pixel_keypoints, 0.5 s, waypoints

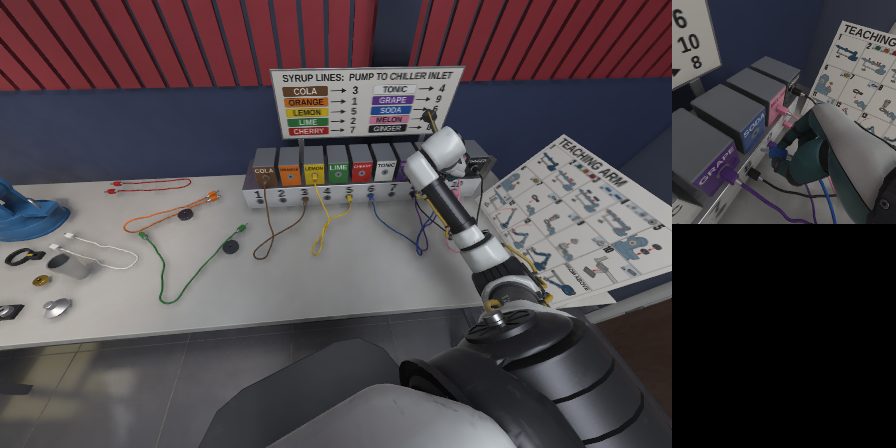R 308 -162 701, -12 22 97, 96 -23 17, 3, tips 15 33 124, 16 57 125, 7 45 62, -10 43 56, -22 42 51. Base. Head -25 48. Camera 600, 1 -64 -76

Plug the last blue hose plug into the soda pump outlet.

R620407560596428556601428552t503526490i505474488m500500500r500500500l500500500 B500500500
